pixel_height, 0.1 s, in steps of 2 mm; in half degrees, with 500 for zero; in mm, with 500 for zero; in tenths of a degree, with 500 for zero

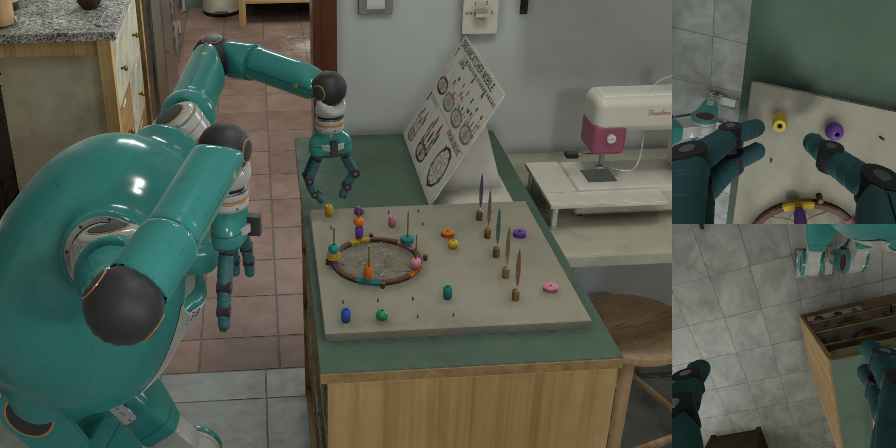R -156 771 1231, 0 100 0, 9 0 100, 126, tips 0 -75 146, 12 74 147, -12 74 147. L -15 920 1869, 1 100 -1, 97 -1 23, 33, tips 0 26 146, 12 -25 146, -12 -24 146. Base. Camera 1826, 0 47 88, 100 1 0

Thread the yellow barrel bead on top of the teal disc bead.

R233292527 L329193450500500500501t500500500i500499500m500500500
